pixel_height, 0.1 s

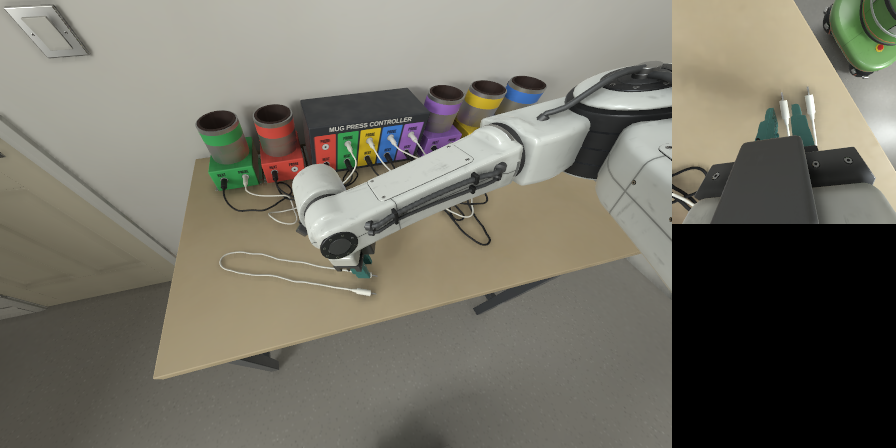R 60 451 208, 37 93 -7, -19 0 -98, 23. Base. Head -14 54. Camera 495, 0 81 58, 100 0 0

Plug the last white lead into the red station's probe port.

R362270023 E499500
